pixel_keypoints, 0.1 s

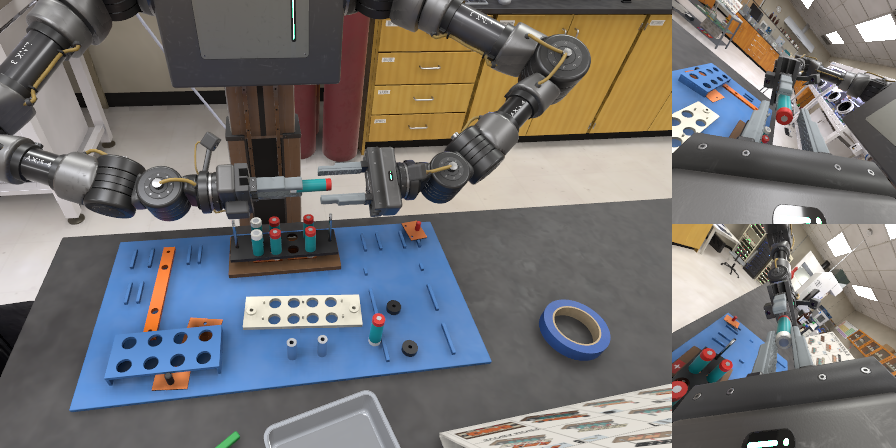R -69 -62 713, 99 -7 14, 11 -28 -95, 20. L -16 -66 721, -99 7 -13, -10 -96 27, 41. Base. Camera 662, 5 -72 -69

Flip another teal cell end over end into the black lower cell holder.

R381450500454447487455440513 L561435501492416502495466502 B500500500
